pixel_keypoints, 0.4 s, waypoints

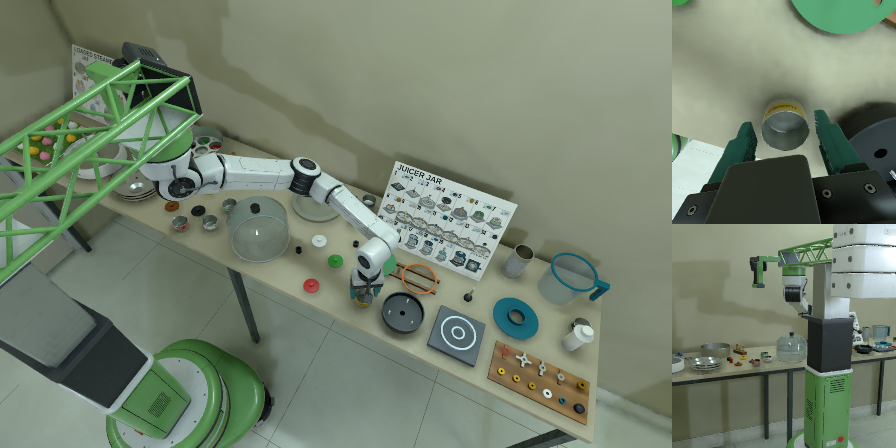R 92 224 1234, -5 61 79, 99 -6 11, 66. Base. Camera 1977, 4 -61 -79

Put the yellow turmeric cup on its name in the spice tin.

R530576510514605509539602509 B500500500
